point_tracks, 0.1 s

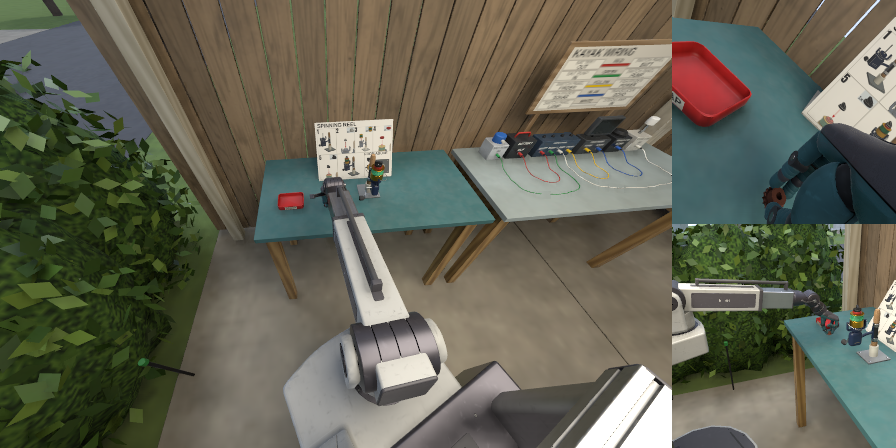R -48 -102 1098, 0 64 77, -21 -75 62, 12, tips 15 34 122, 24 60 122, 6 60 123, -8 30 71, -17 31 63. Base. Camera 826, 0 -64 -77
0: (324.3, 183.3, 1.006)
1: (325.8, 204.5, 1.089)
2: (324.6, 200.1, 1.108)
3: (0.015, 0.034, 0.122)
4: (0.024, 0.060, 0.122)
5: (0.006, 0.060, 0.123)
6: (-0.008, 0.030, 0.071)
7: (-0.017, 0.031, 0.063)
base: (0.000, 0.000, 0.000)

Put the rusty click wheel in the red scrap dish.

0: (324.3, 183.3, 1.006)
1: (325.7, 204.3, 1.090)
2: (324.7, 200.3, 1.107)
3: (0.015, 0.036, 0.121)
4: (0.023, 0.060, 0.122)
5: (0.006, 0.059, 0.122)
6: (-0.008, 0.030, 0.072)
7: (-0.017, 0.031, 0.065)
